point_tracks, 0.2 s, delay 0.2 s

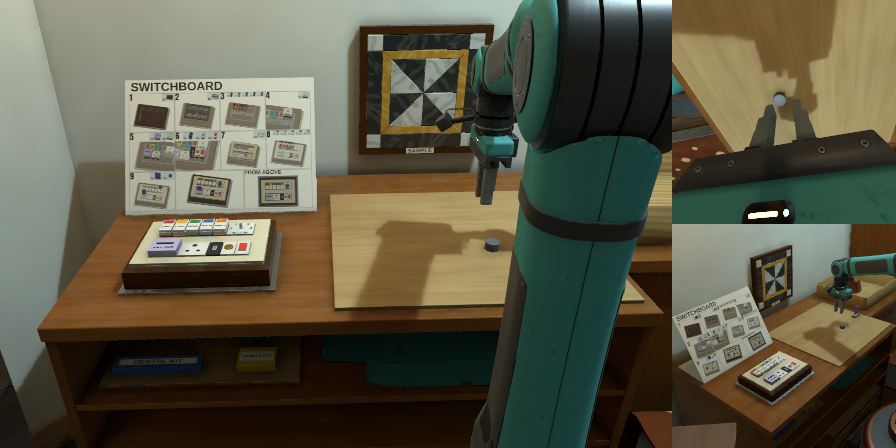R 274 -55 1029, 0 89 46, -2 -46 89, 24. Camera 1318, -1 -89 -46
0: (491.1, 130.8, 0.974)
1: (486.1, 198.2, 1.009)
2: (479.9, 188.5, 1.048)

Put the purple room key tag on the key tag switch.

0: (557.9, 130.5, 0.975)
1: (551.3, 197.8, 1.011)
2: (542.7, 188.0, 1.050)
